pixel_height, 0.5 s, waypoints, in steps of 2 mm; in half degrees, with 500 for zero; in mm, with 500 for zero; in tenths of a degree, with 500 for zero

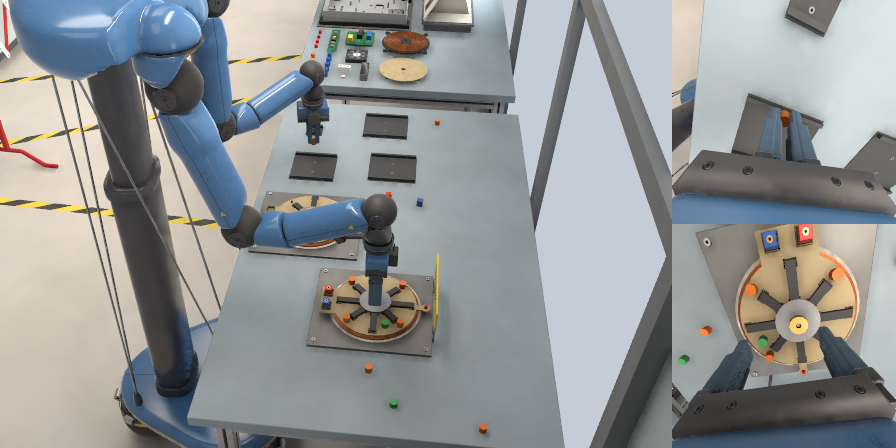R 92 1203 1188, 0 100 0, 10 0 100, 86. L -70 1253 1874, 0 100 1, 100 0 9, 12. Base. Camera 2174, 0 65 76, 100 0 0

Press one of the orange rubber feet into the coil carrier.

R375285486 L298172465499495499488 B500500500
